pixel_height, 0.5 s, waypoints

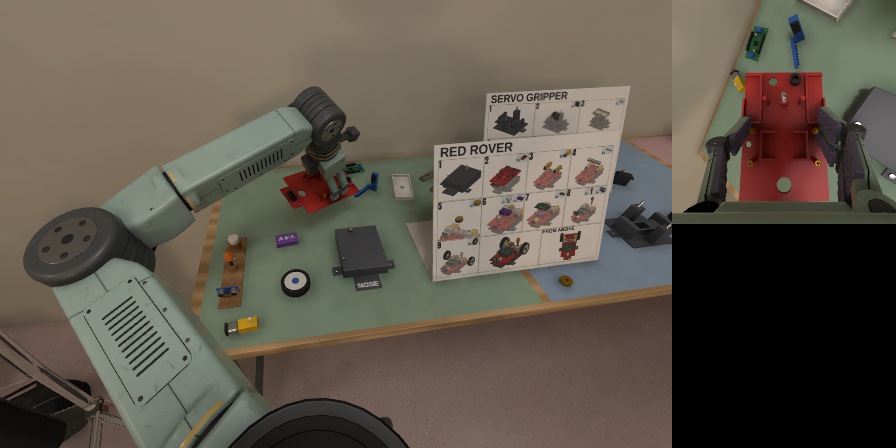R -21 430 590, 3 87 50, 58 39 -71, 82. Base. Head -8 45. Camera 571, 0 71 71, 100 0 0

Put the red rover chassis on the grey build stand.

R350207142494436464488 B500501500
